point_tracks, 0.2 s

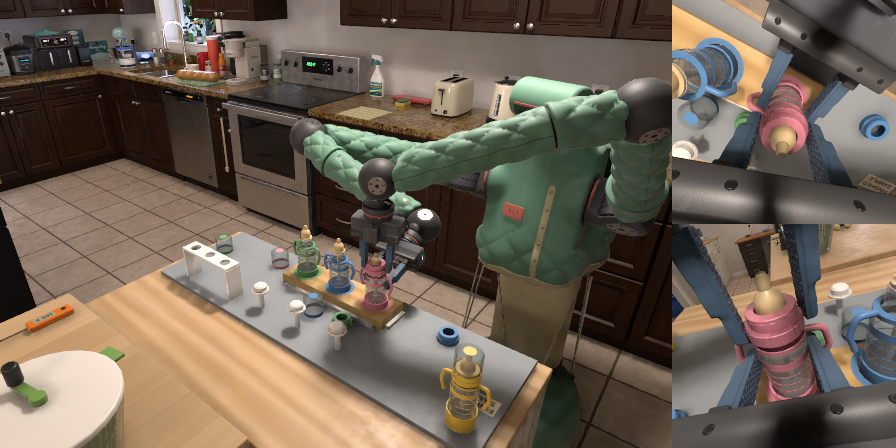R 98 130 1117, -60 60 -52, -77 -27 58, 48. L 93 92 1093, 1 89 45, 90 18 -39, 48. Base. Camera 721, -1 -89 -45
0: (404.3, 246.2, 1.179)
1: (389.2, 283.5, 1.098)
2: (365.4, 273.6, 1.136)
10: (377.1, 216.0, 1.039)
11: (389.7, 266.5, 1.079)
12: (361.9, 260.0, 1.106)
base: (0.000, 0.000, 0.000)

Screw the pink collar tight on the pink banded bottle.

0: (404.5, 245.8, 1.181)
1: (387.8, 282.3, 1.101)
2: (367.4, 273.9, 1.135)
10: (376.5, 216.4, 1.039)
11: (383.9, 269.3, 1.071)
12: (366.2, 257.8, 1.115)
base: (0.000, 0.000, -0.001)
